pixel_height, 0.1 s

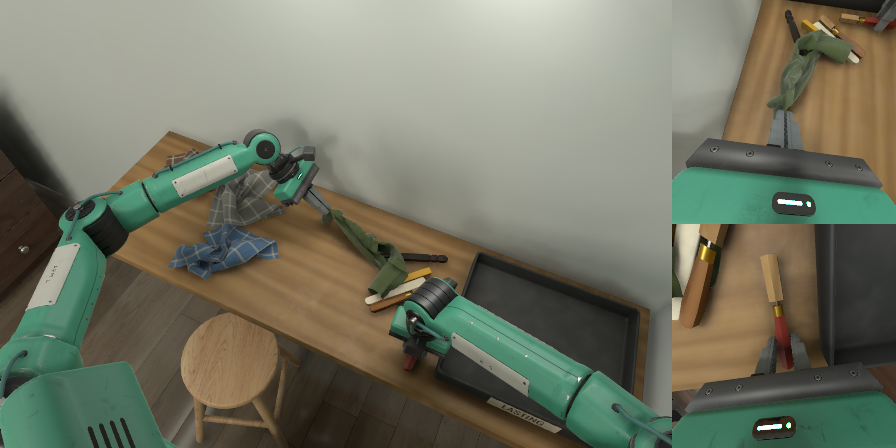R 163 912 354, 0 100 0, 90 0 -43, 21. L -26 853 680, 64 74 -23, -42 9 -90, 2. Base. Camera 927, 0 80 60, 100 0 0

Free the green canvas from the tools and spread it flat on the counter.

R413350015500500500513 L323207074500500500498 B500500500
